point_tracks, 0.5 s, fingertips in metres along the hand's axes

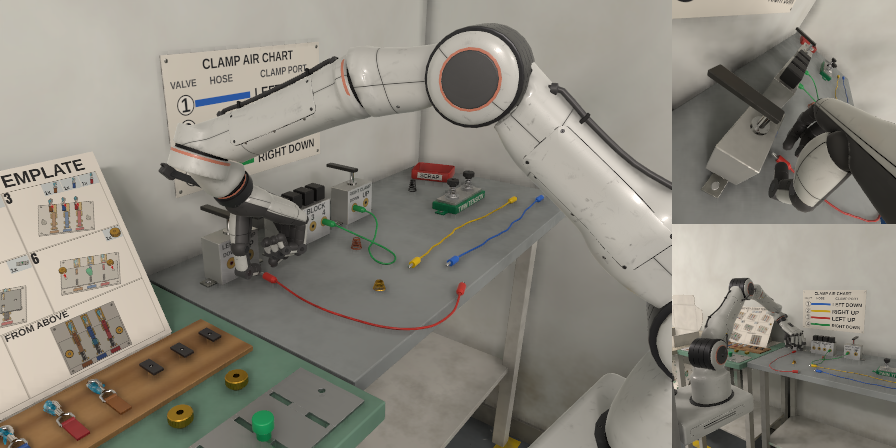R -127 87 1014, 1 93 38, 62 -30 73, 12, tips 24 43 154, 25 91 157, 9 62 105, -14 57 93, -31 55 83. Base. Camera 479, 0 -93 -38
0: (261.6, 209.5, 0.969)
1: (259.0, 274.1, 1.003)
2: (271.4, 267.7, 1.026)
3 thumb: (0.024, 0.043, 0.154)
4 index: (0.025, 0.091, 0.157)
5 middle: (0.009, 0.062, 0.105)
6 ring: (-0.014, 0.057, 0.093)
7 little: (-0.031, 0.055, 0.083)
base: (0.000, 0.000, 0.000)

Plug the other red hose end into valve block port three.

0: (285.1, 203.5, 0.934)
1: (282.3, 270.9, 0.967)
2: (292.8, 263.8, 0.992)
4 index: (0.025, 0.090, 0.157)
7 little: (-0.030, 0.055, 0.085)
